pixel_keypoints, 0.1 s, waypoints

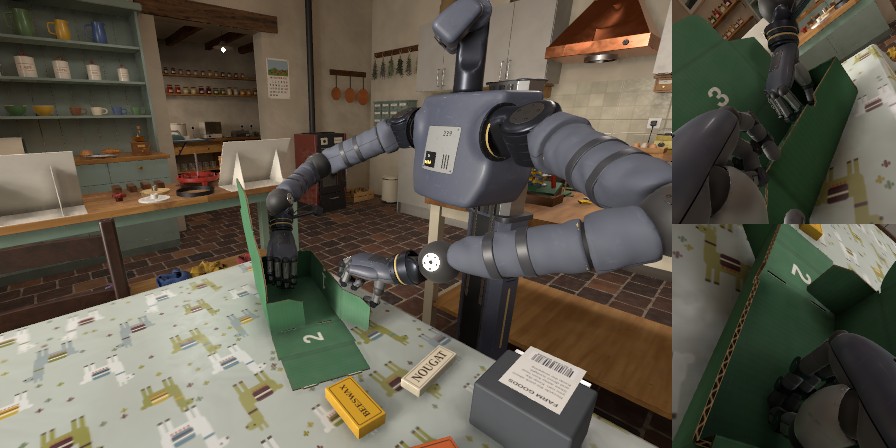R -120 154 890, 0 96 29, 18 28 -94, 0, tips 14 41 123, 21 54 125, 4 57 125, -12 57 121, -28 60 109. L 39 147 737, -38 76 53, 73 60 -34, 30, tips 15 -15 111, 15 -78 112, 6 -44 74, -10 -40 65, -21 -39 59. Base. Camera 433, -1 -95 -30

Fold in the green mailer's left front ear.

R452534513455590524455601506t500485503i499506501m500500500r500500500l500500500 L533549470517619473502598471t500496499i501504500m500500498r500500499l500500499 B500500500
